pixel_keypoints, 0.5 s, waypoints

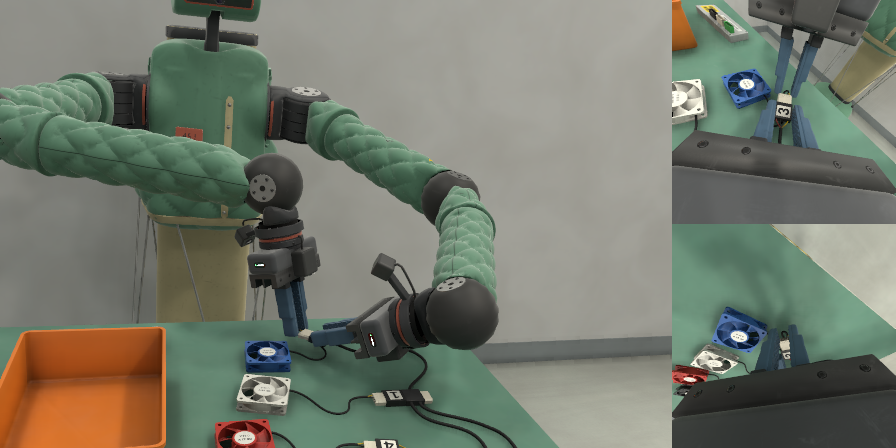R -59 147 895, 15 98 16, 50 -22 84, 15. L -14 156 869, -81 22 54, 50 -22 84, 23. Camera 442, 10 -95 -30

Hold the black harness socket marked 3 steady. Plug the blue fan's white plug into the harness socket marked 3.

R449531496457656497468645493 L557645505488656494481664516
